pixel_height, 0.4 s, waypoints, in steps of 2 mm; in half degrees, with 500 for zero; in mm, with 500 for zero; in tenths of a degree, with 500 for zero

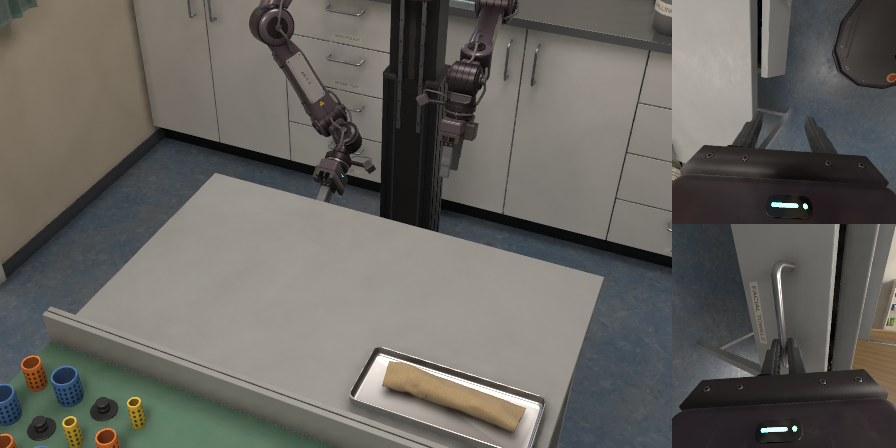R -60 1310 1709, -35 54 -76, -23 -84 -49, 10. L 243 1132 1633, -13 95 -29, 39 31 86, 61. Base. Camera 2069, -1 62 78, 100 1 0

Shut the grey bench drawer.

R315215378499500500490 L448168468500500500500
